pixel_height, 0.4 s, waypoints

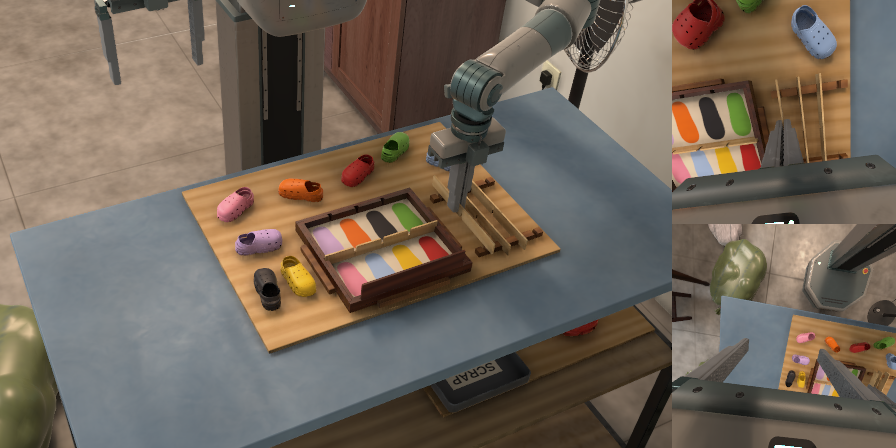R -261 789 1232, 0 100 0, 88 0 47, 128. L 265 1071 1237, 0 100 0, 90 0 44, 2. Base. Camera 1118, 3 68 74, 100 -4 0

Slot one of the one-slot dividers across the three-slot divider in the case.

R156064329 L428193078503500501498 B500500500
